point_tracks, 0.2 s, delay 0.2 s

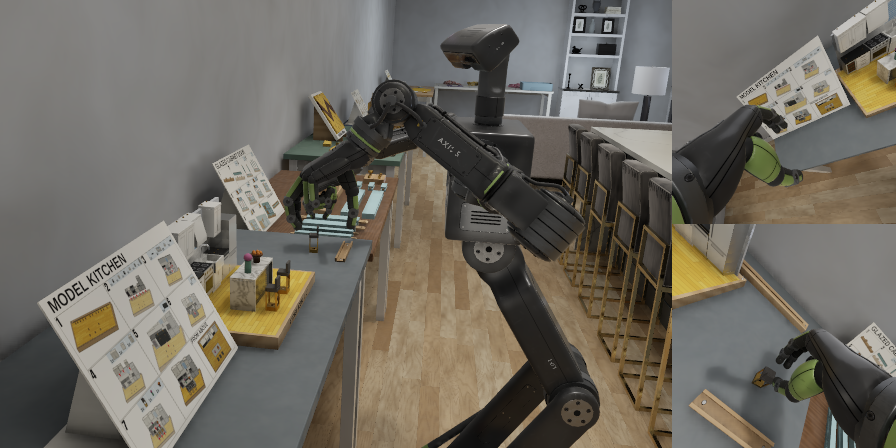R -50 -28 1922, -12 96 26, -99 -10 -7, 20, tips 15 29 124, 24 65 125, 6 65 125, -10 40 66, -21 39 60. L -19 -5 1061, -3 96 28, 100 2 2, 71, tips 15 -3 125, 24 -90 125, 6 -90 126, -10 -40 66, -22 -39 60. Base. Camera 598, 4 -96 -28
0: (322.7, 174.0, 1.890)
1: (324.9, 214.3, 1.923)
2: (311.3, 212.8, 1.920)
3: (0.015, 0.029, 0.124)
4: (0.024, 0.065, 0.125)
5: (0.006, 0.065, 0.125)
6: (-0.010, 0.040, 0.066)
7: (-0.021, 0.039, 0.060)
10: (325.0, 147.2, 1.028)
11: (351.2, 220.6, 1.062)
12: (295.3, 219.4, 1.060)
13: (0.015, -0.003, 0.125)
14: (0.024, -0.090, 0.125)
15: (0.006, -0.090, 0.126)
16: (-0.010, -0.040, 0.066)
17: (-0.022, -0.039, 0.060)
base: (0.000, 0.000, 0.000)

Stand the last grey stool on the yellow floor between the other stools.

0: (323.0, 176.1, 1.896)
1: (325.1, 216.1, 1.930)
2: (311.5, 214.7, 1.928)
6: (-0.010, 0.041, 0.066)
7: (-0.021, 0.039, 0.059)
10: (324.8, 147.3, 1.028)
11: (351.2, 220.8, 1.062)
12: (295.0, 219.5, 1.060)
13: (0.015, -0.004, 0.125)
15: (0.006, -0.091, 0.125)
16: (-0.010, -0.040, 0.065)
17: (-0.021, -0.039, 0.060)
